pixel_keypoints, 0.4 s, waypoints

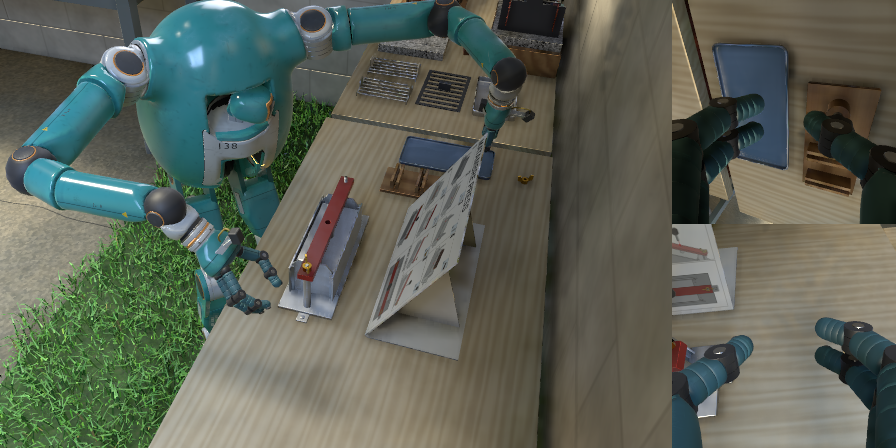R -125 124 1183, 73 65 22, -34 62 -70, 45, tips 0 -31 146, 12 30 146, -12 31 146. L 372 -206 1602, 1 48 88, -33 83 -45, 28, tips 0 23 146, 12 -22 147, -12 -23 147. Base. Camera 1066, 3 -74 -67

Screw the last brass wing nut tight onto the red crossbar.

R380537500t500500500i500500500m500500500 L690343544680405532676388534t500500500i500500500m500500500 B500500500
